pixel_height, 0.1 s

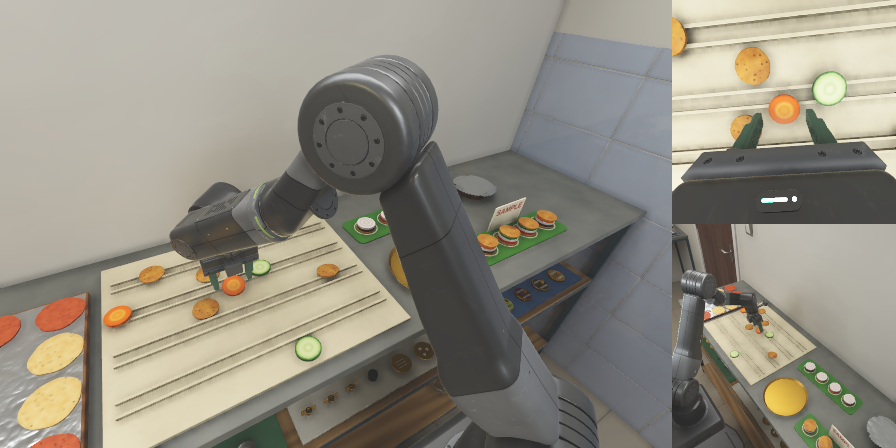R -212 550 523, -11 97 20, 87 0 49, 62. Base. Camera 601, 2 60 80, 100 -3 0

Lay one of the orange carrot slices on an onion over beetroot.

R232277051
